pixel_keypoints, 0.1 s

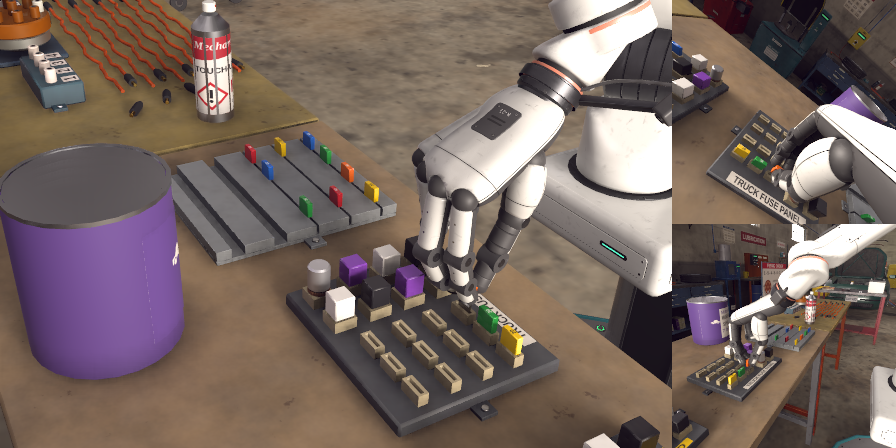R 138 57 842, -7 87 49, -85 20 -49, 1, tips 22 55 176, 33 78 178, 9 77 178, -15 60 79, -31 59 72. Base. Camera 532, 2 -85 -52

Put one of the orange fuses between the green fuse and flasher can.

R649428501638581501626587503t503527490i497487495m499487493r500500500l501500500 B500500500
